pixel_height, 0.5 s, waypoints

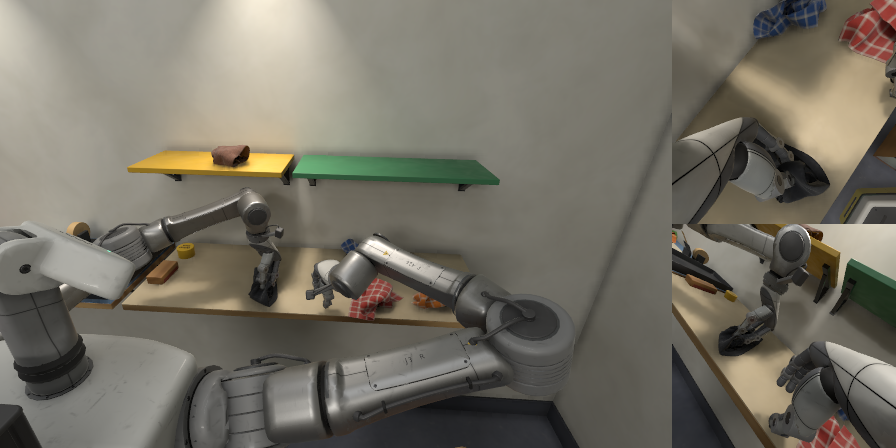R -26 553 743, -9 95 29, -30 -31 90, 38, tips 14 24 134, 25 78 136, 6 78 135, -11 79 131. L -200 588 829, -19 87 -46, -33 -50 -80, 0, tips 18 -44 134, 29 -58 135, 8 -60 136, -12 -53 132. Base. Camera 622, 1 42 91, 100 -2 0

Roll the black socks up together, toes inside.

R321294068500500500499t500501500i500500500m500500500 L265284034517500493523t497516501i495485501m499487500r500482500 B500500500
